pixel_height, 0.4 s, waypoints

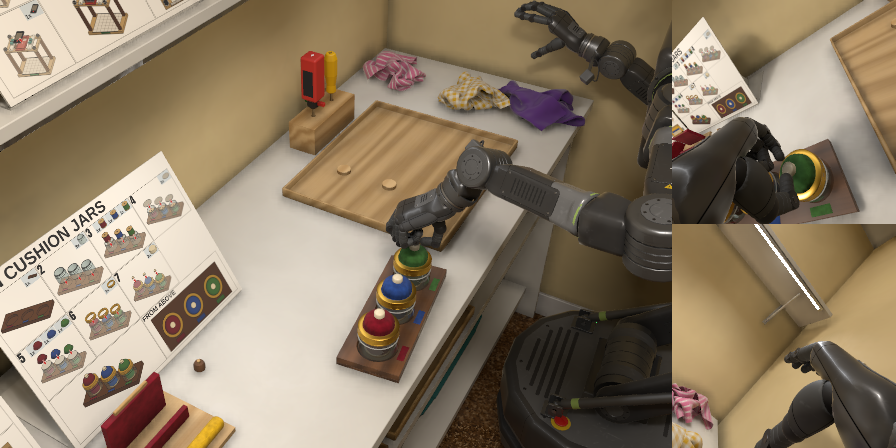R 467 842 1788, -70 41 59, -43 -90 11, 96, tips 15 -12 123, 21 106 124, 4 106 125, -13 107 122, -28 104 102. L 139 923 1084, 0 100 0, 98 0 -19, 8, tips 17 -31 106, 18 -63 108, 6 -44 74, -10 -40 65, -22 -39 59. Base. Camera 1025, 0 63 78, 100 0 0

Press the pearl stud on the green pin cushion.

R527033183t500500500i500500500m500500500r500500500 L413244104500500500498t500500499i501504499m500500500r500500501l500500501 B500500500
